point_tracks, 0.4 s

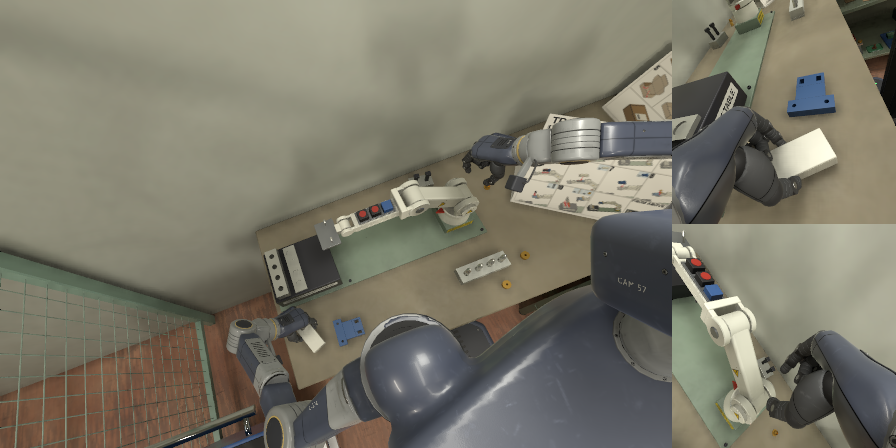R 335 -116 775, 13 39 91, -70 -62 36, 21, tips 15 22 124, 15 72 126, 7 43 74, -10 40 66, -22 39 60. L -87 334 1012, 29 55 78, -74 65 -17, 23, tips 14 -20 124, 14 -72 125, 7 -43 69, -10 -41 61, -21 -40 56. Base. Camera 1065, -13 -39 -91
0: (492.8, 142.8, 0.665)
1: (484.5, 178.9, 0.767)
2: (469.5, 169.1, 0.782)
3: (0.015, 0.022, 0.124)
4: (0.015, 0.072, 0.126)
5: (0.007, 0.043, 0.074)
6: (-0.010, 0.040, 0.066)
7: (-0.022, 0.039, 0.060)
10: (291.1, 319.1, 0.918)
11: (301.4, 336.4, 1.008)
12: (311.9, 326.5, 1.015)
13: (0.014, -0.020, 0.124)
14: (0.014, -0.072, 0.125)
15: (0.007, -0.043, 0.069)
16: (-0.010, -0.041, 0.061)
17: (-0.021, -0.040, 0.056)
base: (0.000, 0.000, 0.000)

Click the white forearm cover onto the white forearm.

0: (492.8, 142.8, 0.665)
1: (484.5, 178.9, 0.767)
2: (469.6, 169.2, 0.782)
5: (0.006, 0.044, 0.073)
7: (-0.021, 0.039, 0.060)
10: (291.1, 319.0, 0.916)
11: (303.3, 334.6, 1.008)
12: (310.1, 328.2, 1.013)
13: (0.019, -0.056, 0.112)
14: (0.021, -0.036, 0.112)
15: (0.007, -0.043, 0.064)
16: (-0.010, -0.041, 0.058)
17: (-0.021, -0.041, 0.053)
